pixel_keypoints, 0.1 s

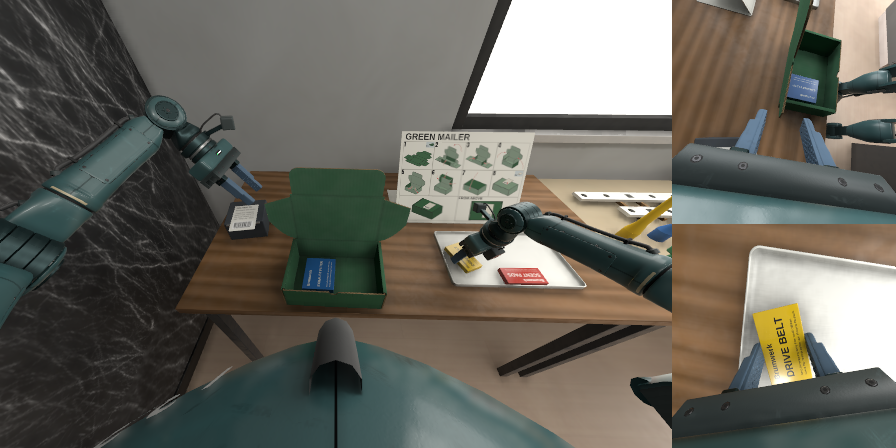R 381 96 667, -9 53 85, 93 -25 26, 53. L -201 -76 536, 60 60 53, -6 69 -72, 46. Base. Head 0 45. Camera 564, 0 -71 -71

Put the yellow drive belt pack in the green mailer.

R639517453604550465623542457 L371394499 B500500500 E501500
